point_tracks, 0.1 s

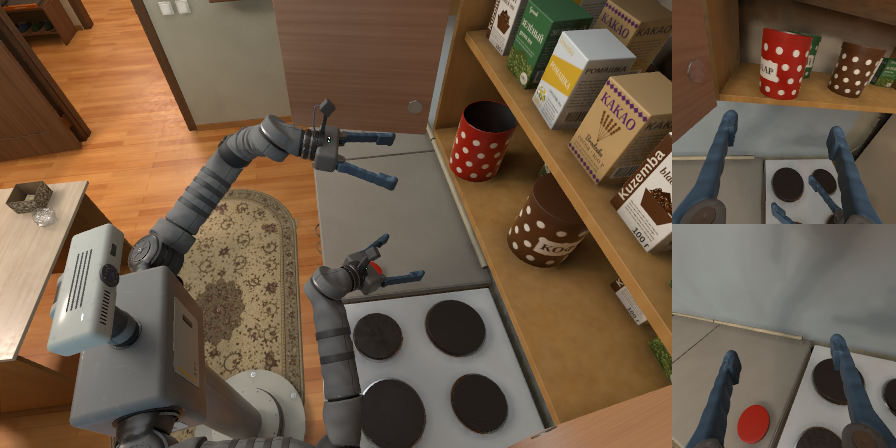R 172 87 959, 78 -22 58, 57 65 -51, 124. L 118 -139 791, 98 16 11, -6 80 -60, 124. Camera 2040, -4 -60 -80
0: (366.8, 269.5, 0.889)
1: (382.8, 237.7, 0.996)
2: (418.7, 275.6, 0.922)
10: (335.0, 148.9, 0.778)
11: (390.0, 183.2, 0.748)
12: (388.3, 137.3, 0.834)

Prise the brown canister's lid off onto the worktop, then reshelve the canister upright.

0: (369.0, 264.5, 0.839)
1: (393.4, 231.0, 0.932)
2: (426.7, 274.7, 0.853)
10: (330.2, 146.9, 0.780)
11: (380.0, 188.3, 0.758)
12: (383.3, 142.6, 0.843)
